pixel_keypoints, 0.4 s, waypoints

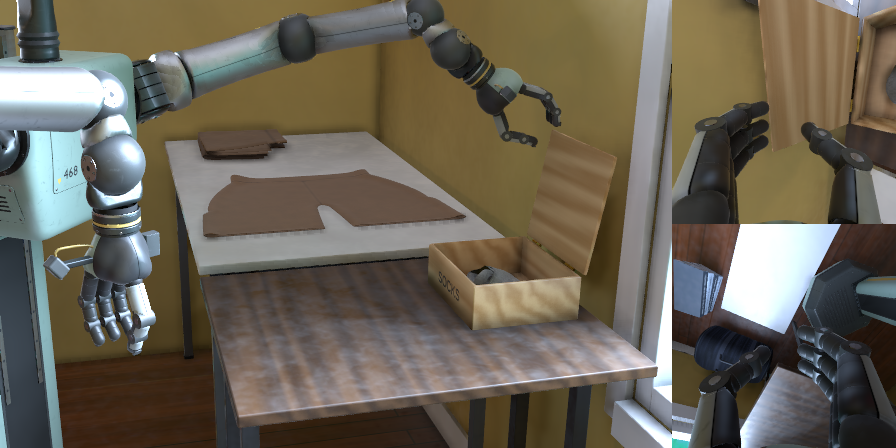R -279 146 1175, -2 94 33, -70 -25 67, 31, tips 0 -25 145, 23 24 147, 0 24 146, -23 24 146. L 392 -184 1707, 77 61 21, -64 74 21, 37, tips 0 29 145, 23 -26 146, 0 -25 146, -23 -25 146. Base. Camera 677, 0 -95 -31

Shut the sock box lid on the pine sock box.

R283536500300674498277654501t500500500i500501500m500500500r500500500 L658298498694372498713342498t500498500i500499500m500499500r500499500 B500500500
